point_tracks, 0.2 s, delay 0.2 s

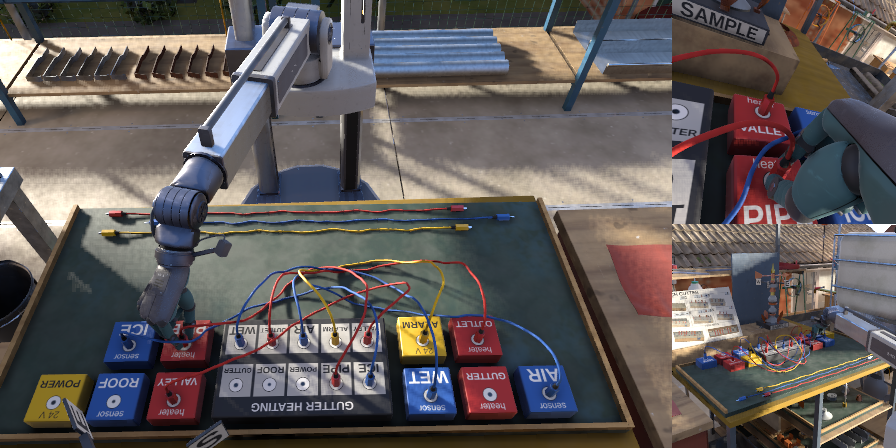R -269 198 844, 16 77 62, -47 61 -64, 0, tips 18 44 121, 16 67 123, 7 32 70, -8 29 64, -17 31 56. Base. Camera 849, 0 -64 -77
0: (157.8, 288.2, 0.770)
1: (187.7, 330.0, 0.851)
2: (180.1, 338.5, 0.838)
3: (0.018, 0.044, 0.121)
4: (0.016, 0.067, 0.123)
5: (0.007, 0.032, 0.070)
6: (-0.008, 0.029, 0.064)
7: (-0.017, 0.031, 0.056)
base: (0.000, 0.000, 0.000)

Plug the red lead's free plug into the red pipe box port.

0: (152.0, 288.8, 0.776)
1: (186.9, 330.8, 0.853)
2: (179.3, 339.4, 0.841)
3: (0.022, 0.077, 0.099)
4: (0.022, 0.030, 0.107)
5: (0.007, 0.032, 0.071)
6: (-0.008, 0.030, 0.064)
7: (-0.017, 0.031, 0.058)
